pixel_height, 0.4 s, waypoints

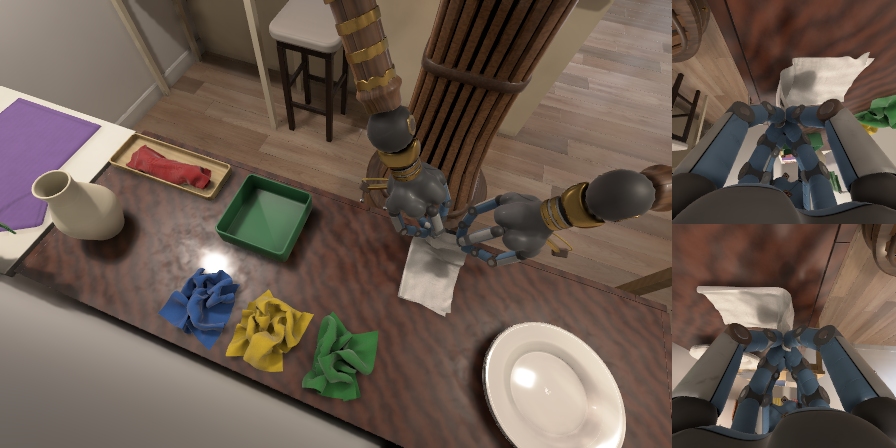R 228 648 332, 44 86 -25, 84 -30 46, 8, tips 0 -15 176, 13 -1 176, -1 13 176, -10 0 174. L 307 650 303, -51 85 12, 29 30 -91, 8, tips 0 15 176, 12 1 175, -1 -13 175, -11 0 174. Base. Camera 745, 2 88 47, 100 -2 0

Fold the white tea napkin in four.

R427234101512500496492t500504498i495500498m501495498r502500499 L464247100513500493492t500498499i495499497m501505497r502500499 B500500500
